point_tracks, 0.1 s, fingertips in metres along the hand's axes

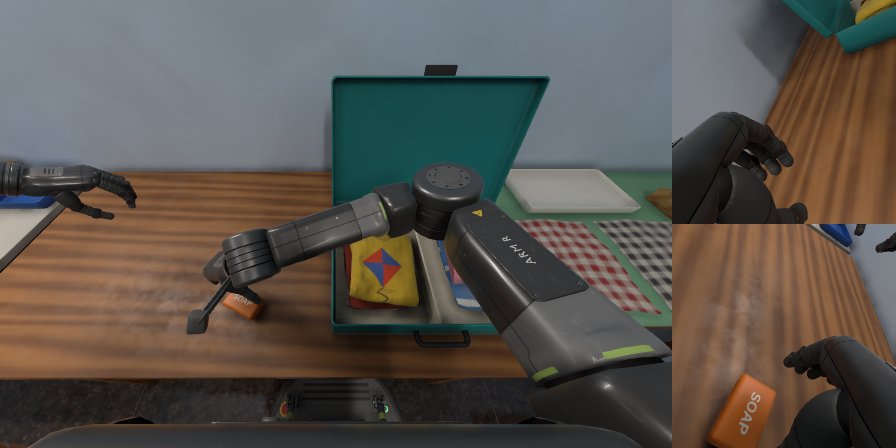R -223 145 500, 0 62 78, -90 -34 27, 96, tips 15 -12 123, 21 104 125, 4 106 125, -12 107 122, -28 103 103. L -503 -36 518, 17 51 85, -79 58 -20, 36, tips 15 -21 124, 21 -72 125, 4 -72 125, -13 -73 122, -28 -74 110. Base. Head 0 48. Camera 588, 0 -62 -78
0: (212.0, 261.8, 0.406)
1: (256.1, 299.1, 0.485)
2: (215.5, 277.3, 0.516)
3 thumb: (0.015, -0.012, 0.123)
4 index: (0.021, 0.104, 0.125)
5 middle: (0.004, 0.106, 0.125)
6 ring: (-0.012, 0.107, 0.122)
7 little: (-0.028, 0.103, 0.103)
10: (54.0, 170.9, 0.417)
11: (105.6, 214.4, 0.513)
12: (129.2, 200.7, 0.524)
13 thumb: (0.015, -0.021, 0.124)
14 index: (0.021, -0.072, 0.125)
15 middle: (0.004, -0.072, 0.125)
16 ring: (-0.013, -0.073, 0.122)
17 little: (-0.028, -0.074, 0.110)
base: (0.000, 0.000, 0.000)
head: (0.001, 0.837)

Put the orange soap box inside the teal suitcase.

0: (213.4, 267.3, 0.421)
1: (256.1, 302.3, 0.500)
2: (216.3, 281.4, 0.530)
3 thumb: (0.015, -0.011, 0.123)
4 index: (0.021, 0.105, 0.124)
7 little: (-0.028, 0.104, 0.103)
10: (54.0, 170.9, 0.417)
11: (105.6, 214.4, 0.513)
12: (129.3, 200.7, 0.524)
13 thumb: (0.015, -0.022, 0.124)
15 middle: (0.004, -0.071, 0.125)
16 ring: (-0.013, -0.072, 0.122)
